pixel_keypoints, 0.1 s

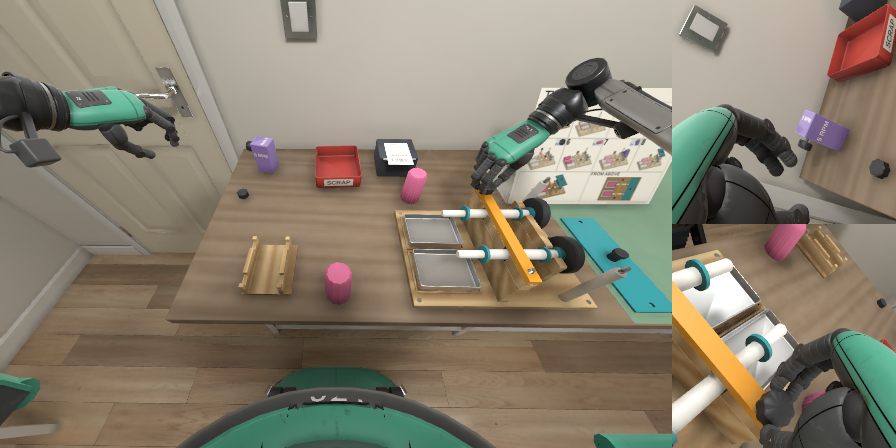R 359 -92 524, 1 62 79, -95 25 -18, 27, tips 15 26 124, 24 69 125, 7 68 125, -10 40 66, -21 39 60. L -349 -155 443, -7 25 97, -69 69 -22, 32, tips 15 -23 124, 23 -70 125, 6 -70 125, -10 -40 66, -22 -39 59. Base. Head 0 46. Camera 493, 0 -62 -78

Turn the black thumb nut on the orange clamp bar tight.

R685370497662442485643439511t500504499i500496499m500496499r500500499l500500499 L267309497310395497336368500t500500500i500500500m500501500r500500500l500500500 B500500500
